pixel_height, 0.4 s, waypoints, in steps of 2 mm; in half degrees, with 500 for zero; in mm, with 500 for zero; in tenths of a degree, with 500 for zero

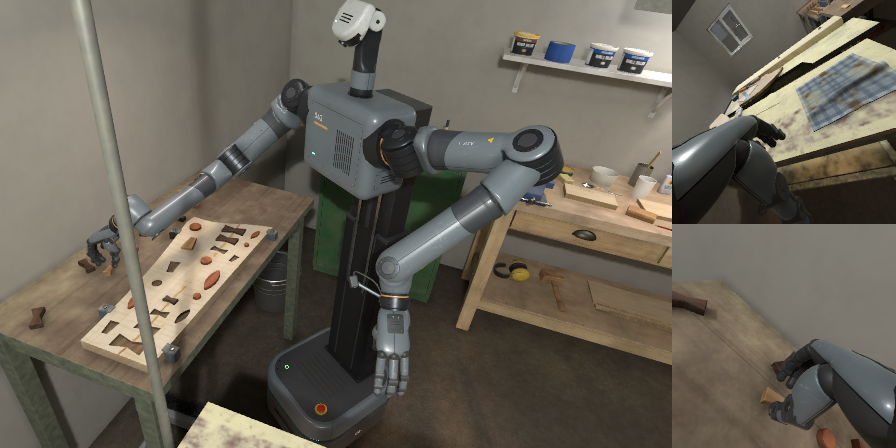R -596 840 988, 0 100 -1, -98 0 20, 30, tips 17 24 124, 26 70 125, 6 70 125, -13 40 67. L 174 740 595, 0 100 0, -4 0 100, 96, tips 17 13 122, 29 -106 123, 6 -107 125, -18 -107 121. Base. Camera 1725, 6 54 84, 99 -11 0

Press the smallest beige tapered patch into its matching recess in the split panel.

R107262438500500500499t500502500i500498500m500499500r500500500 L379366492 B500500500
